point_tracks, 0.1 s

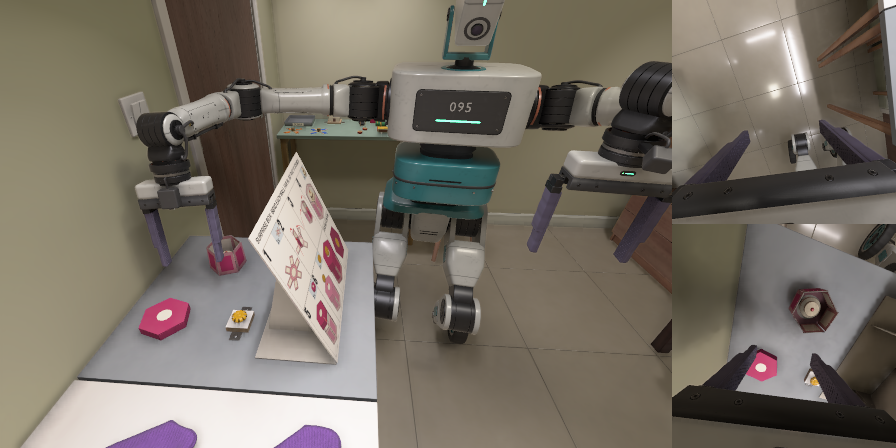R -303 70 669, 5 93 37, 100 -8 6, 99. L 420 42 550, 1 84 55, -98 -11 18, 128. Base. Camera 512, -1 -84 -55
0: (178.5, 201.9, 0.624)
1: (163.0, 258.2, 0.665)
2: (220.3, 253.5, 0.672)
10: (608.3, 185.1, 0.485)
11: (529.9, 242.1, 0.564)
12: (624.9, 252.7, 0.537)
base: (0.000, 0.000, 0.000)

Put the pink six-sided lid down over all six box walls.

0: (172.9, 207.7, 0.609)
1: (157.5, 261.5, 0.659)
2: (212.5, 263.2, 0.650)
10: (608.4, 185.2, 0.484)
11: (530.0, 242.1, 0.564)
12: (625.0, 252.8, 0.537)
